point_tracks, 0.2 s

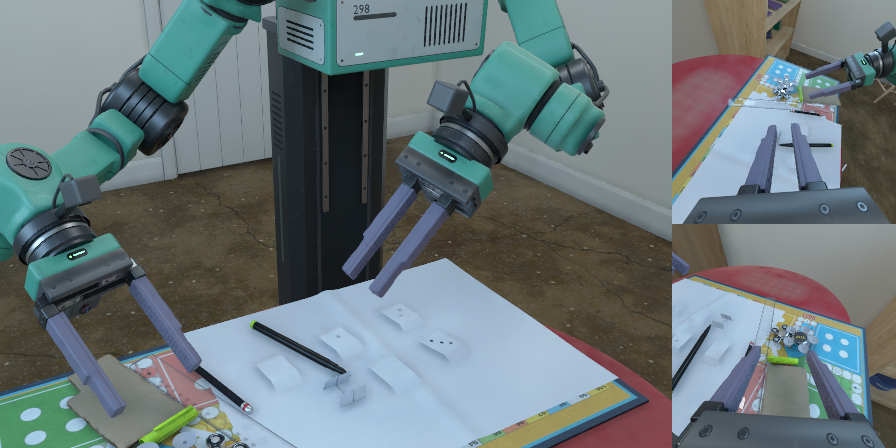R -159 133 589, 63 74 -25, -66 33 -68, 67. L 30 45 621, -61 78 -15, -75 -50 44, 21. Camera 430, 0 -90 -43
0: (77.2, 271.9, 0.620)
1: (191.1, 353.9, 0.619)
2: (106.1, 402.3, 0.560)
10: (444.7, 171.4, 0.639)
11: (351.1, 261.0, 0.630)
12: (385.1, 284.5, 0.613)

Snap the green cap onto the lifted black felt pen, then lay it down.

0: (78.7, 273.1, 0.620)
1: (192.2, 355.1, 0.619)
2: (107.3, 403.4, 0.561)
10: (441.7, 173.3, 0.638)
11: (348.0, 263.2, 0.630)
12: (382.0, 286.9, 0.612)
